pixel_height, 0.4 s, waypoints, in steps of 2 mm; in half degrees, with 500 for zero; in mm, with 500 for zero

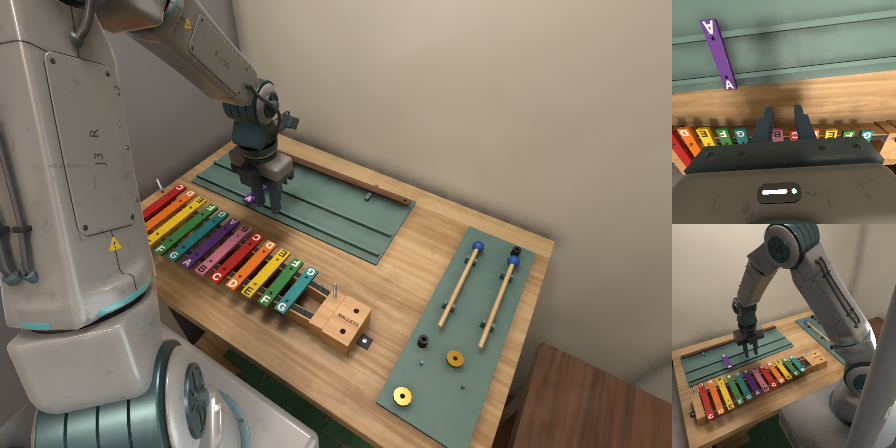R -133 533 550, 0 100 -1, 86 -1 -51, 29. Camera 1436, 0 73 68, 100 -1 0

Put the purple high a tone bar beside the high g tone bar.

R256174445501499501500
